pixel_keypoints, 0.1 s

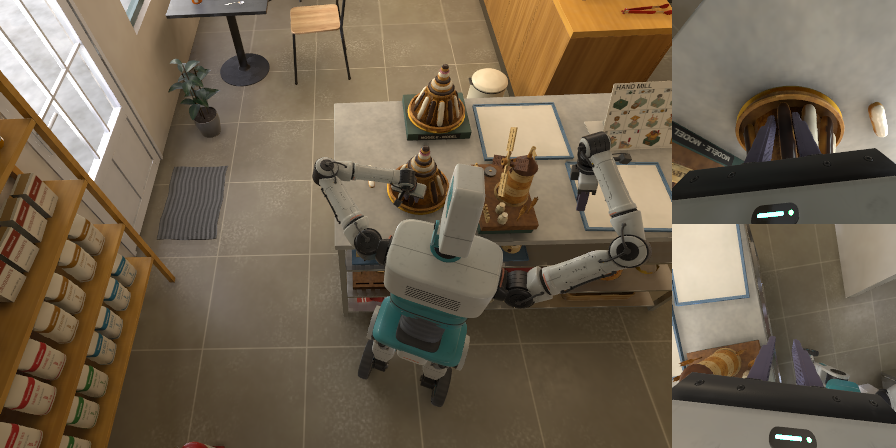R 788 -70 1390, 29 58 77, -31 81 -49, 32. L 322 -110 1829, 25 22 94, -90 -30 30, 32. Base. Camera 1565, -4 -53 -85

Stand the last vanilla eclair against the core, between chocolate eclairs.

L572446495
